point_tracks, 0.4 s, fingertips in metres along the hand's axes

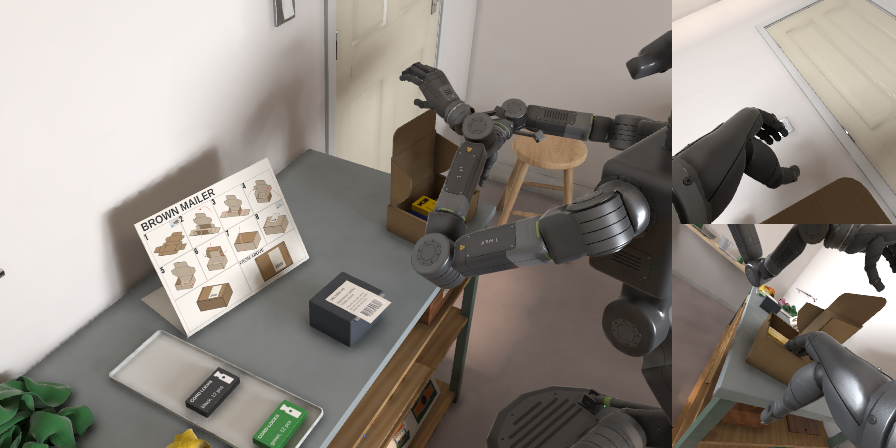R 362 -113 1837, -34 91 24, -60 -2 -80, 96, tips 15 -12 123, 21 106 124, 4 107 125, -12 107 121, -28 103 103. L 190 -323 1650, -57 -11 81, 24 93 29, 50, tips 15 -14 124, 21 -79 125, 4 -79 126, -12 -80 122, -28 -82 109. Base. Camera 1831, 0 -81 -59
0: (489.4, 137.7, 1.809)
1: (481.2, 181.7, 1.884)
2: (461.6, 178.7, 1.791)
3 thumb: (0.015, -0.012, 0.123)
4 index: (0.021, 0.106, 0.124)
5 middle: (0.004, 0.107, 0.125)
6 ring: (-0.012, 0.107, 0.121)
7 little: (-0.028, 0.103, 0.103)
10: (450.3, 84.9, 1.552)
11: (417.7, 101.7, 1.660)
12: (411.7, 72.8, 1.639)
13 thumb: (0.015, -0.014, 0.124)
14 index: (0.021, -0.079, 0.125)
15 middle: (0.004, -0.079, 0.126)
16 ring: (-0.012, -0.080, 0.122)
17 little: (-0.028, -0.082, 0.109)
base: (0.000, 0.000, 0.000)

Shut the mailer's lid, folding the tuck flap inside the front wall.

0: (488.8, 139.2, 1.810)
1: (481.3, 182.9, 1.886)
2: (461.3, 180.7, 1.794)
3 thumb: (0.015, -0.013, 0.123)
4 index: (0.020, 0.104, 0.125)
5 middle: (0.003, 0.103, 0.127)
7 little: (-0.028, 0.104, 0.102)
10: (450.3, 91.3, 1.561)
11: (417.6, 107.8, 1.668)
12: (411.6, 79.1, 1.647)
15 middle: (0.004, -0.080, 0.126)
17 little: (-0.027, -0.082, 0.109)
